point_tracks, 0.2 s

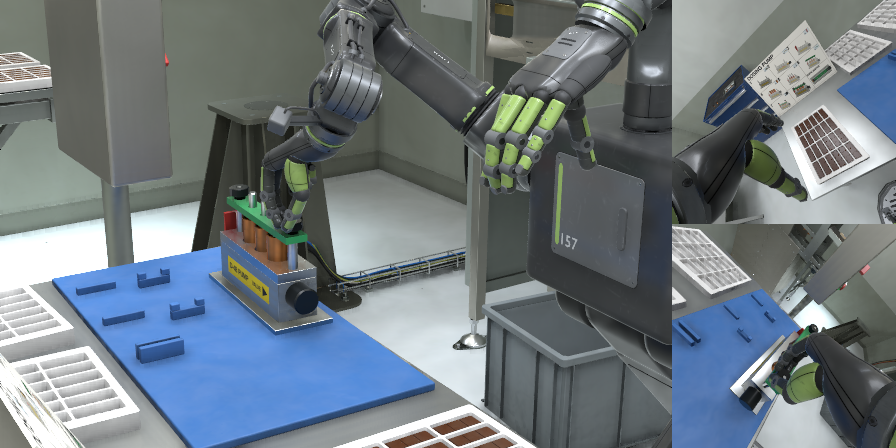R -66 -5 1461, -1 94 33, -68 -25 69, 9, tips 26 37 122, 24 57 124, 5 64 125, -10 43 56, -22 42 51. L 198 -55 1038, 1 95 32, 87 -17 46, 96, tips 15 12 123, 21 -106 124, 4 -106 125, -13 -107 122, -28 -104 102. Base. Camera 625, -1 -95 -32
0: (286.7, 133.7, 1.421)
1: (293.7, 221.8, 1.451)
2: (279.9, 216.5, 1.471)
3: (0.026, 0.037, 0.122)
4: (0.024, 0.057, 0.124)
5: (0.005, 0.064, 0.125)
6: (-0.010, 0.043, 0.056)
7: (-0.022, 0.042, 0.051)
10: (546.0, 42.3, 0.999)
11: (585.6, 157.7, 1.065)
12: (491.6, 175.1, 1.012)
13: (0.015, 0.012, 0.123)
14: (0.021, -0.106, 0.124)
15: (0.004, -0.106, 0.125)
16: (-0.013, -0.107, 0.122)
17: (-0.028, -0.104, 0.102)
base: (0.000, 0.000, 0.000)

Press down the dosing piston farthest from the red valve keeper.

0: (287.3, 132.2, 1.426)
1: (293.0, 219.2, 1.459)
2: (284.2, 215.5, 1.473)
3: (0.025, 0.063, 0.109)
4: (0.021, 0.042, 0.117)
5: (0.005, 0.046, 0.116)
10: (544.8, 41.2, 1.002)
11: (584.4, 156.5, 1.067)
12: (490.6, 173.6, 1.014)
base: (0.000, 0.000, -0.001)
